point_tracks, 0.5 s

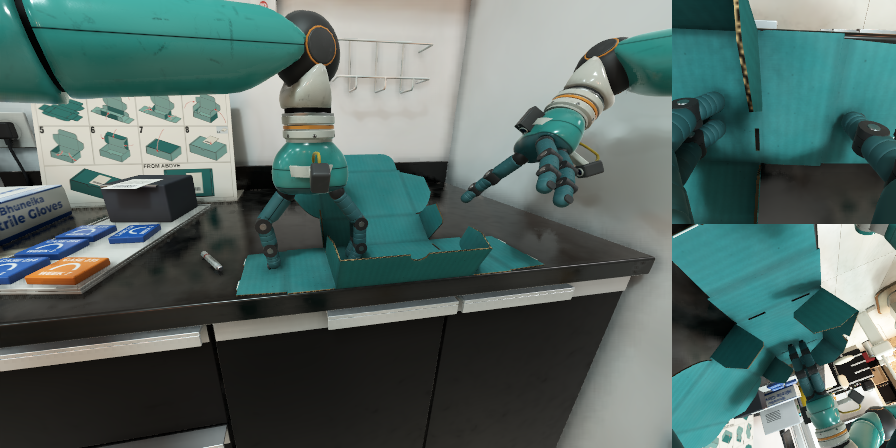R 224 -31 384, -63 77 7, -3 7 -100, 126, tips 0 -101 128, 12 102 129, -12 101 129. L -30 41 363, 1 94 34, -99 6 -15, 88, tips 0 53 145, 12 -52 146, -12 -53 147. Base. Head -3 20. Camera 181, 0 -94 -34
0: (549.9, 134.4, 0.376)
1: (468.1, 201.9, 0.456)
2: (527.4, 200.2, 0.311)
3: (0.000, -0.101, 0.128)
4: (0.012, 0.102, 0.129)
5: (-0.012, 0.101, 0.129)
10: (309.3, 163.3, 0.321)
11: (271.9, 257.0, 0.354)
12: (352.3, 250.4, 0.371)
13: (0.000, 0.053, 0.145)
14: (0.012, -0.052, 0.146)
15: (-0.012, -0.053, 0.147)
base: (0.000, 0.000, 0.000)
head: (-0.058, 0.351)

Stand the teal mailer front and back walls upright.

0: (541.7, 141.4, 0.380)
1: (461.2, 206.2, 0.460)
2: (517.1, 206.6, 0.314)
3: (0.000, -0.093, 0.133)
4: (0.012, 0.094, 0.134)
5: (-0.012, 0.093, 0.135)
10: (308.7, 171.0, 0.325)
11: (271.4, 263.5, 0.357)
12: (351.4, 256.8, 0.373)
13: (0.000, 0.053, 0.146)
15: (-0.012, -0.052, 0.147)
